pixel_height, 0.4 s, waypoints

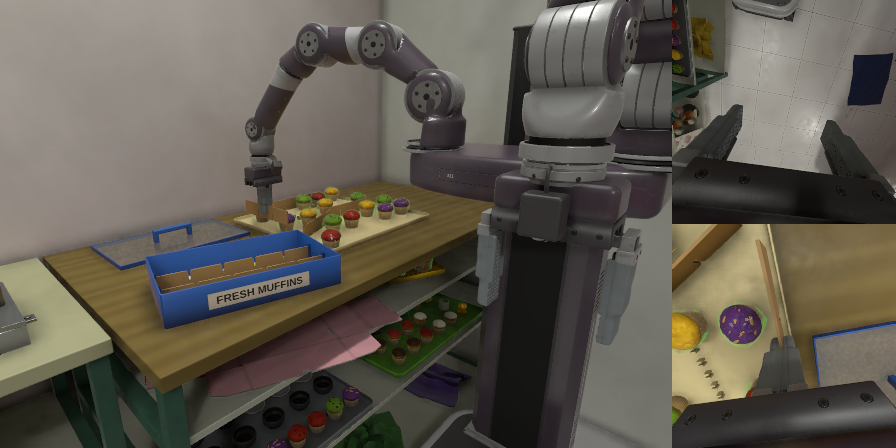R -205 285 1131, 0 100 0, -71 0 -71, 2. L 191 185 346, 0 100 0, 72 0 -69, 94. Base. Camera 358, 0 28 96, 100 2 0

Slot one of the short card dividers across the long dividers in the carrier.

R254199116500500499498 L542305173500500500500 B500500500
